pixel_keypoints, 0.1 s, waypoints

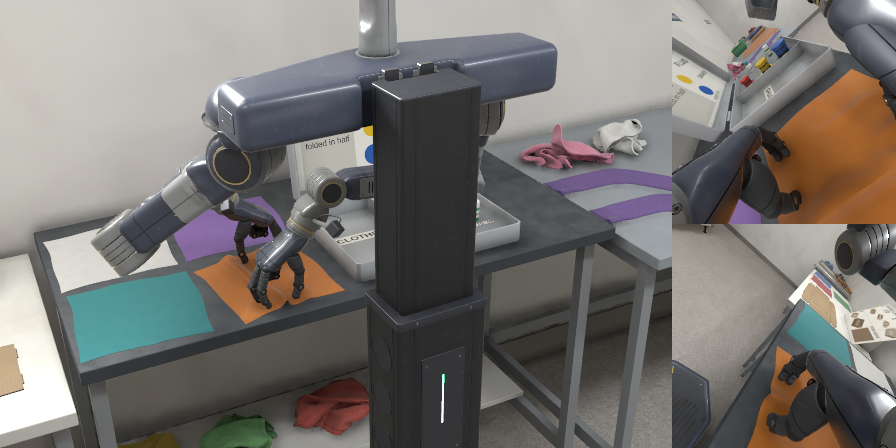R -109 144 1742, 3 89 45, -90 22 -37, 47, tips 15 15 124, 23 77 125, 6 78 125, -10 40 66, -21 39 59. L -166 65 1904, 4 89 45, -90 23 -36, 48, tips 15 -13 124, 24 -76 125, 6 -77 125, -10 -40 66, -21 -39 60. Base. Camera 924, -3 -89 -45

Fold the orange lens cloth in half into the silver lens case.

R438530500455605498430614501t501507499i500502500m500501500r500500500l500500500 L421470501411549502439539500t500495500i500497500m500499501r500500499l500499499 B500500500
